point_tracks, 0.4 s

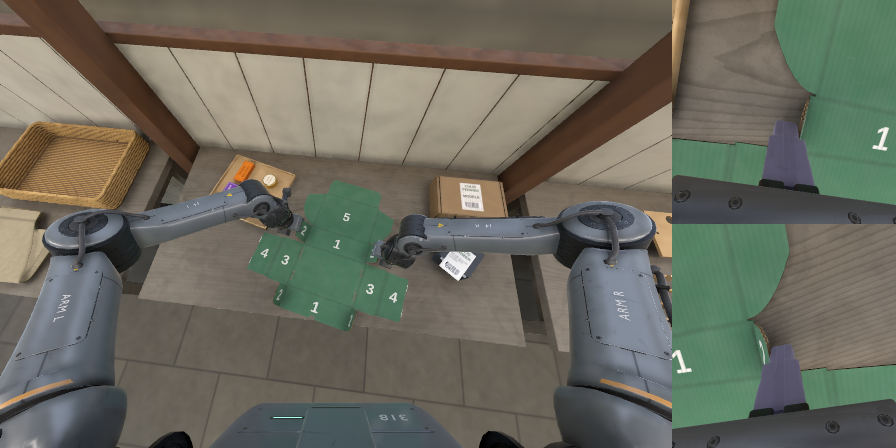R 161 105 788, -3 15 99, 94 34 -3, 0. L -145 9 825, 15 20 97, 95 24 -20, 0. Base. Head 0 69. Camera 840, 0 -36 -93
0: (390.0, 252.0, 0.670)
1: (378.1, 251.8, 0.789)
2: (383.5, 253.8, 0.788)
10: (283.6, 218.4, 0.709)
11: (298.2, 226.1, 0.823)
12: (293.3, 224.8, 0.827)
base: (0.000, 0.000, 0.000)
head: (-0.001, 1.200)

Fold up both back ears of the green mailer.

0: (381.4, 241.9, 0.683)
1: (367.7, 248.1, 0.796)
2: (373.0, 250.0, 0.797)
10: (295.3, 215.2, 0.714)
11: (307.7, 228.7, 0.822)
12: (302.8, 227.4, 0.827)
